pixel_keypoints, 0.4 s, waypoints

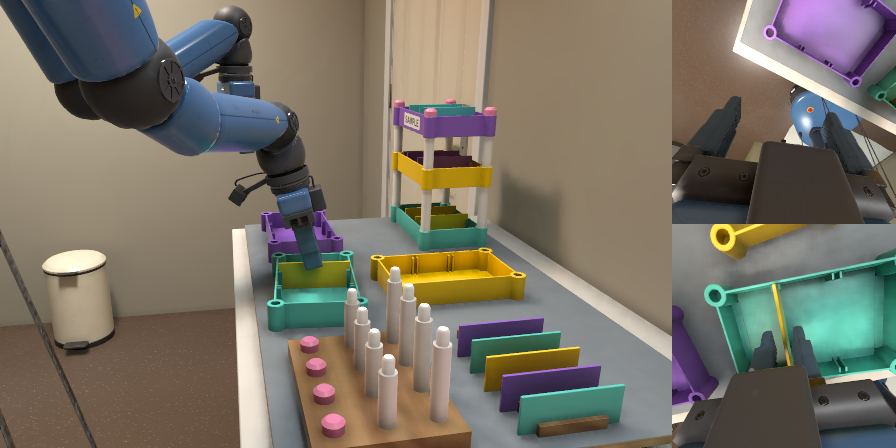R -39 56 930, 26 92 30, 7 30 -95, 22. L -197 -162 1140, 0 96 29, 46 26 -85, 94. Base. Camera 394, 0 -96 -29

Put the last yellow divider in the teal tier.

R469424462488524464490538463 L399288500 B500500500
